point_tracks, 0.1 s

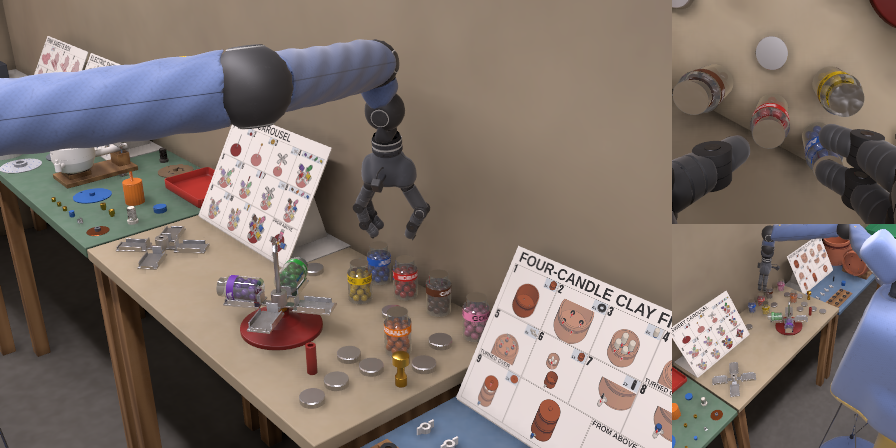R 117 7 1742, 9 84 53, -91 -14 39, 53, tips 0 -38 177, 15 37 178, -15 37 178. Base. Camera 899, -5 -91 -41
0: (388.2, 175.4, 1.678)
1: (408.3, 228.7, 1.728)
2: (375.4, 223.6, 1.756)
3: (0.000, -0.038, 0.177)
4: (0.015, 0.037, 0.178)
5: (-0.015, 0.037, 0.178)
base: (0.000, 0.000, 0.000)

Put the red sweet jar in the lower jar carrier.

0: (400.0, 181.3, 1.709)
1: (418.1, 236.4, 1.748)
2: (385.5, 231.5, 1.777)
